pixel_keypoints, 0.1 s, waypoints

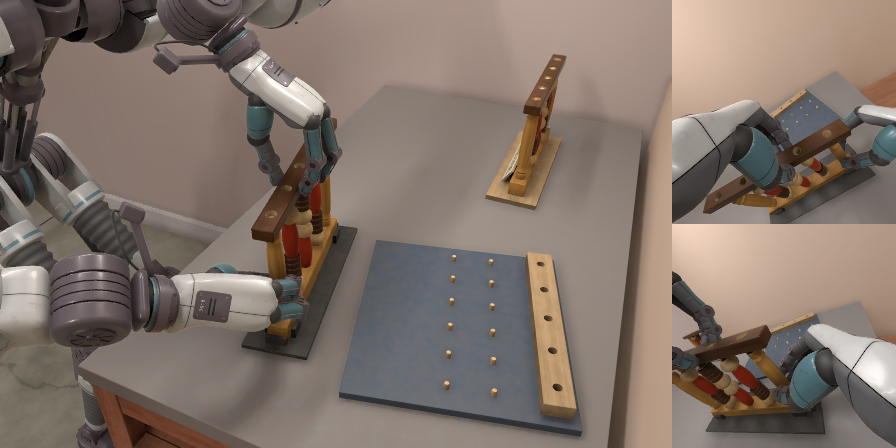R -82 84 802, 31 -2 95, 93 22 -30, 16, tips 22 38 153, 30 75 155, 6 75 154. L -59 -67 811, 3 81 59, -96 -14 24, 23, tips 22 -34 153, 34 -78 155, 9 -78 154. Base. Camera 627, 0 -82 -57

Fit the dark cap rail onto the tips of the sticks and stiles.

R398610502433589499447595504t500517495i499484494m499496499 L451310498448428495467433500t504471490i497516494m499512495 B500500500
